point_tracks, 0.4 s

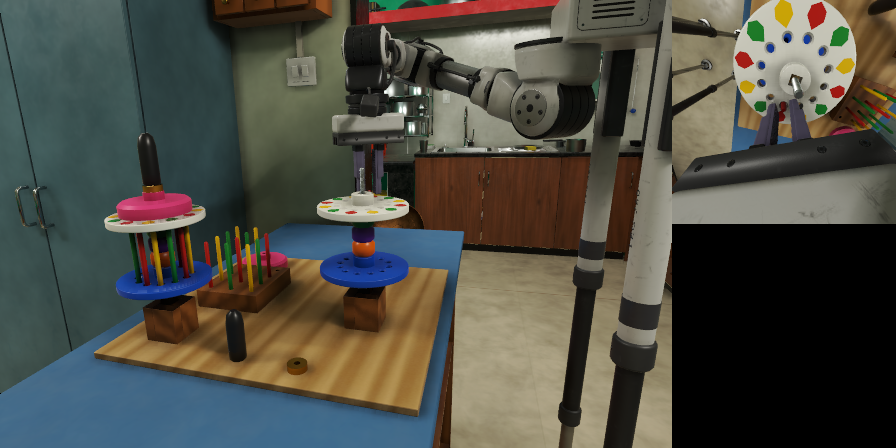R 56 -63 739, 4 97 25, -98 9 -19, 17. Base. Camera 1172, -4 -97 -25
0: (366.4, 113.5, 0.709)
1: (378.3, 185.1, 0.742)
2: (357.5, 186.7, 0.736)
base: (0.000, 0.000, 0.000)

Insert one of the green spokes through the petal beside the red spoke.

0: (339.8, 98.5, 0.717)
1: (354.5, 169.9, 0.751)
2: (330.1, 171.7, 0.741)
